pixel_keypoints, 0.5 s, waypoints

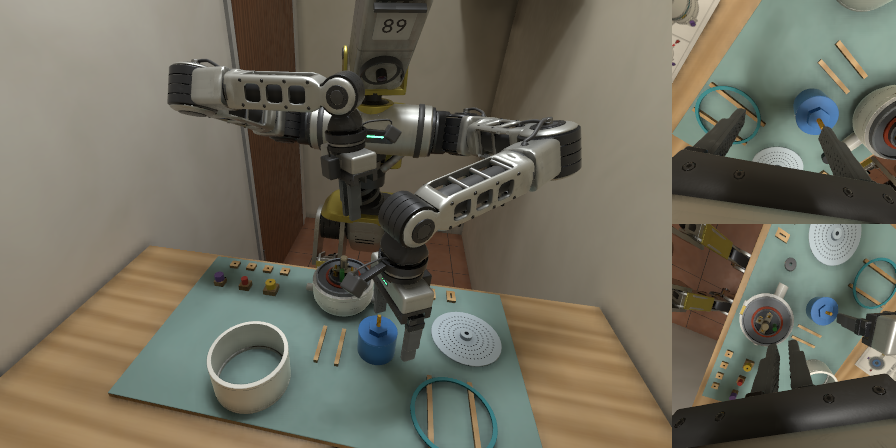R 29 -24 645, 9 87 48, 49 38 -78, 13. L 94 170 566, -1 85 53, -31 -51 80, 92. Base. Camera 583, 1 -85 -53

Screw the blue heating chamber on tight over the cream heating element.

R470368489493449504496460501 L547547607531597588556662602 B500500500
